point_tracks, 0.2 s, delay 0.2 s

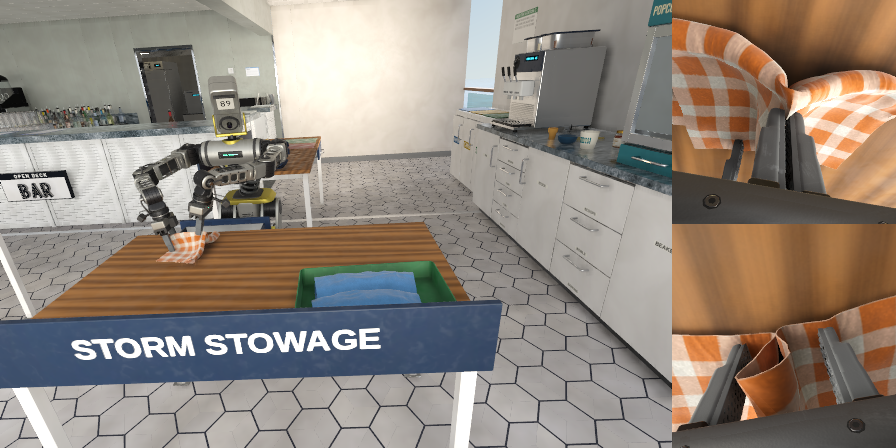R -633 83 1388, 21 90 38, -10 -36 93, 51. L -522 28 1354, -24 90 37, -4 38 -93, 2. Base. Camera 1377, -6 -93 -38
0: (160.9, 216.5, 1.343)
1: (170.1, 248.2, 1.355)
2: (176.0, 240.6, 1.421)
10: (201.3, 201.4, 1.309)
11: (197.0, 231.4, 1.344)
12: (199.3, 229.1, 1.364)
base: (0.000, 0.000, 0.000)

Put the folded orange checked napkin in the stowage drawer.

0: (162.3, 216.4, 1.351)
1: (170.3, 248.9, 1.357)
2: (178.0, 239.7, 1.436)
10: (201.3, 201.4, 1.309)
11: (197.1, 231.3, 1.345)
12: (199.1, 229.3, 1.363)
